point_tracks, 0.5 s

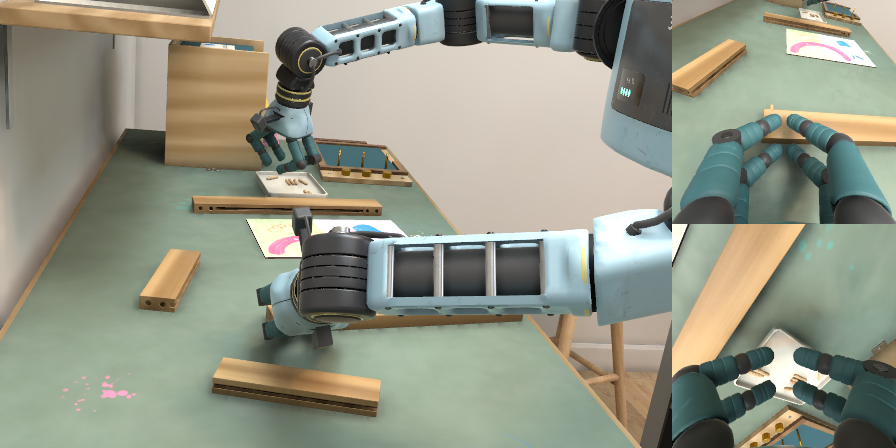R -100 -95 1370, -20 84 51, -77 -45 44, 16, tips 19 -16 110, 19 16 109, -19 16 109, -19 -16 109. L -43 99 867, -21 24 95, 96 -12 24, 4, tips 19 10 131, 19 -10 131, -19 -9 131, -19 10 131. Base. Camera 396, 10 -95 -31
0: (289.8, 107.8, 1.309)
1: (286.1, 173.8, 1.362)
2: (271.2, 165.3, 1.378)
3: (0.019, -0.016, 0.110)
4: (0.019, 0.016, 0.109)
5: (-0.019, 0.016, 0.109)
6: (-0.019, -0.016, 0.109)
10: (316.4, 295.3, 0.753)
11: (307.2, 309.7, 0.870)
12: (286.2, 313.0, 0.864)
13: (0.019, 0.010, 0.131)
14: (0.019, -0.010, 0.131)
15: (-0.019, -0.009, 0.131)
16: (-0.019, 0.010, 0.131)
base: (0.000, 0.000, 0.000)

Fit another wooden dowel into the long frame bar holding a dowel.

0: (287.6, 108.2, 1.413)
1: (288.5, 167.8, 1.474)
2: (278.6, 158.6, 1.496)
3: (0.019, -0.017, 0.110)
10: (316.3, 295.6, 0.753)
11: (307.1, 309.8, 0.870)
12: (286.1, 313.1, 0.864)
14: (0.019, -0.010, 0.132)
15: (-0.019, -0.010, 0.131)
16: (-0.019, 0.009, 0.131)
